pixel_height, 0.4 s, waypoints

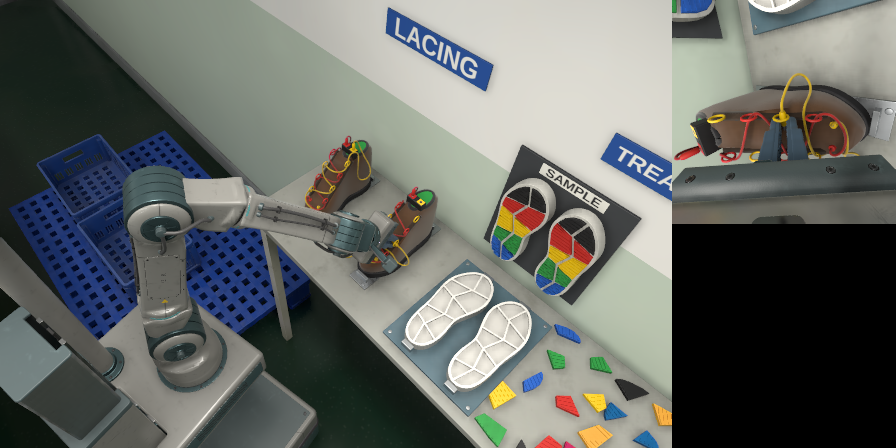R 125 924 660, 50 74 44, -56 67 -49, 7. Camera 1034, 0 79 61, 100 0 0

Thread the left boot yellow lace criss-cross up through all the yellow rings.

R381235122491491499493
